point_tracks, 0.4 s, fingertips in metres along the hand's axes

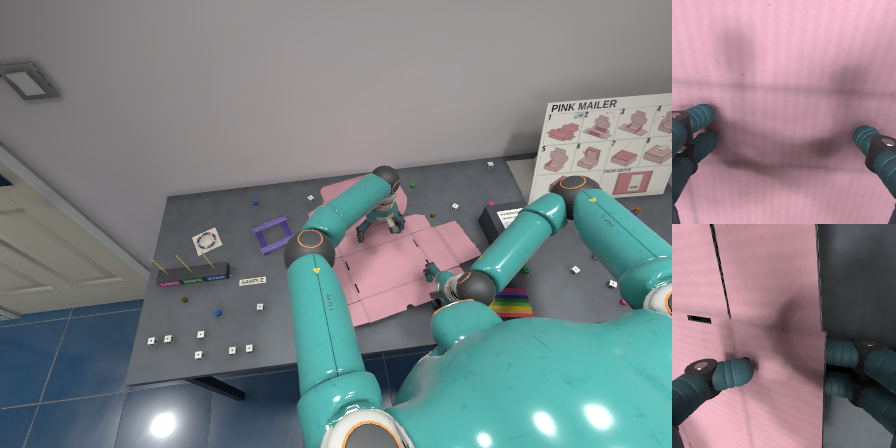R 257 175 873, -8 19 98, 31 94 -16, 39, tips 0 -29 130, 12 28 130, -12 28 131. L 130 26 979, 6 56 83, -94 31 -14, 100, tips 0 60 145, 12 -57 146, -12 -58 147. Base. Camera 848, -5 -56 -83
0: (450.2, 288.9, 0.756)
1: (427.3, 278.0, 0.878)
2: (435.1, 299.5, 0.869)
3 thumb: (0.000, -0.029, 0.130)
4 index: (0.012, 0.028, 0.130)
5 middle: (-0.012, 0.028, 0.131)
10: (380.8, 207.9, 0.879)
11: (359.8, 238.1, 0.970)
12: (397.0, 225.6, 0.987)
13 thumb: (0.000, 0.060, 0.145)
14 index: (0.012, -0.057, 0.146)
15 middle: (-0.012, -0.058, 0.147)
base: (0.000, 0.000, 0.000)

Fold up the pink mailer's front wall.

0: (449.1, 287.4, 0.760)
1: (426.2, 276.0, 0.881)
2: (433.8, 297.4, 0.873)
4 index: (0.012, 0.027, 0.130)
5 middle: (-0.012, 0.027, 0.130)
10: (377.9, 217.7, 0.838)
11: (355.7, 248.9, 0.927)
12: (394.7, 236.4, 0.945)
14 index: (0.012, -0.058, 0.147)
